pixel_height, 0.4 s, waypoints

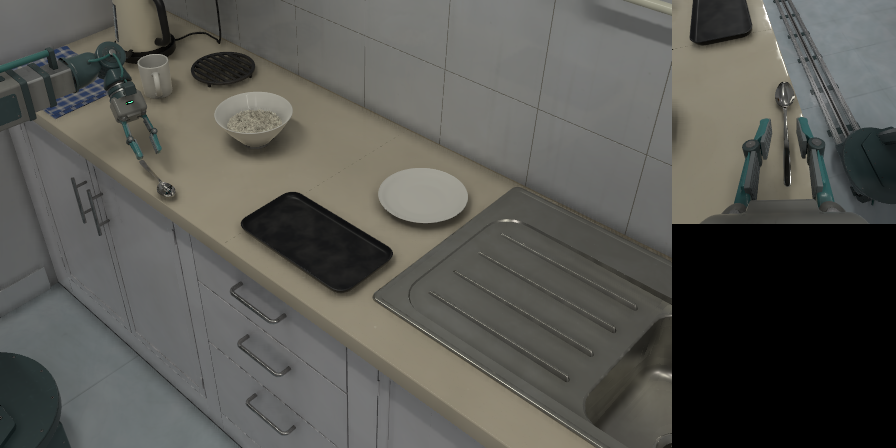R -454 1057 1551, 40 66 -63, -84 0 -53, 32. Base. Camera 1131, -1 64 77, 100 2 0

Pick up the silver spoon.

R153172023500500500500 B500500500
